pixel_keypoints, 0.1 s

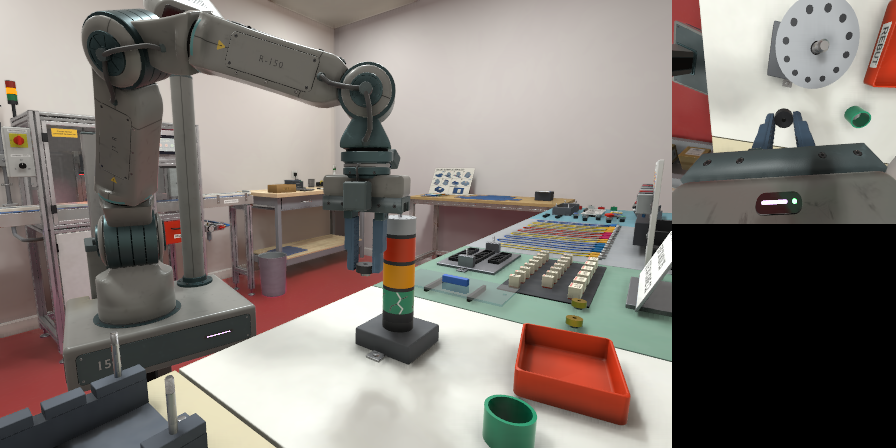R 41 53 507, 0 99 15, 91 7 -41, 26. Camera 286, -1 -99 -16

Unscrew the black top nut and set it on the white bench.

R524462493518588491527594498
